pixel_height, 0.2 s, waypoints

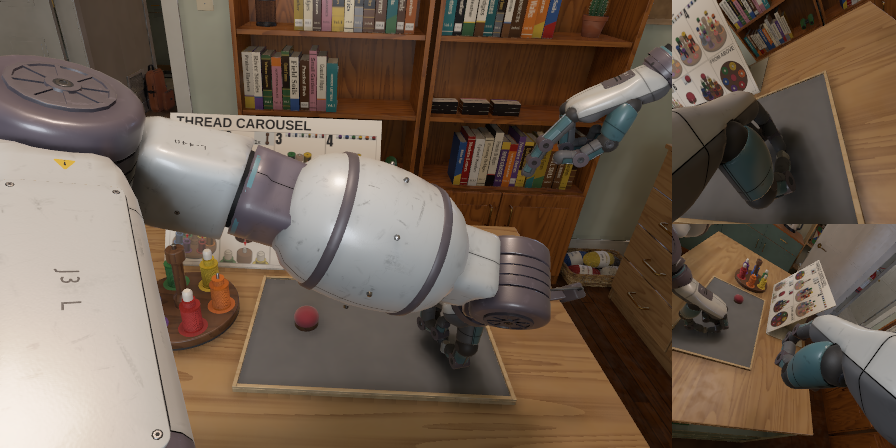R 400 279 665, 0 100 0, -95 0 30, 0, tips 44 96 117, 40 136 150, 8 50 80. L 180 513 500, 1 100 1, 32 0 -95, 0, tips 24 -42 133, 27 -72 135, 9 -53 82. Camera 530, 1 50 86, 100 -3 0

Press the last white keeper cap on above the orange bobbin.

R578171251t500500500i500500500m500499500 L433337038500501500499t501494498i501507497m500499498
